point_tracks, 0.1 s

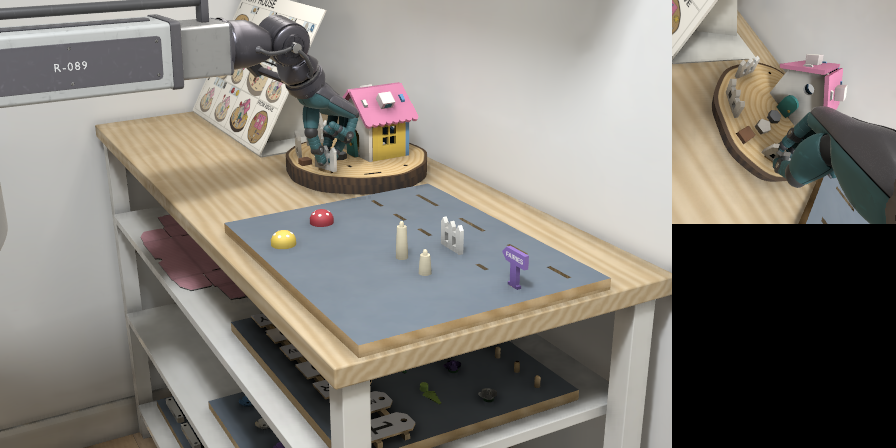R -17 -115 1552, -2 96 29, 72 -18 67, 0, tips 14 39 122, 23 53 121, 5 53 122, -8 29 64, -17 31 56. Base. Camera 505, -3 -93 -36
0: (326.2, 84.5, 1.518)
1: (320.5, 156.1, 1.546)
2: (329.1, 154.5, 1.559)
3: (0.014, 0.039, 0.122)
4: (0.023, 0.053, 0.121)
5: (0.005, 0.053, 0.122)
6: (-0.008, 0.029, 0.064)
7: (-0.017, 0.031, 0.056)
base: (0.000, 0.000, 0.000)

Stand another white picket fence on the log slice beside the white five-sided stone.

0: (326.2, 88.5, 1.519)
1: (320.5, 159.9, 1.547)
2: (329.0, 158.3, 1.560)
3: (0.016, 0.055, 0.115)
4: (0.021, 0.045, 0.118)
5: (0.005, 0.046, 0.118)
6: (-0.008, 0.029, 0.063)
7: (-0.016, 0.030, 0.057)
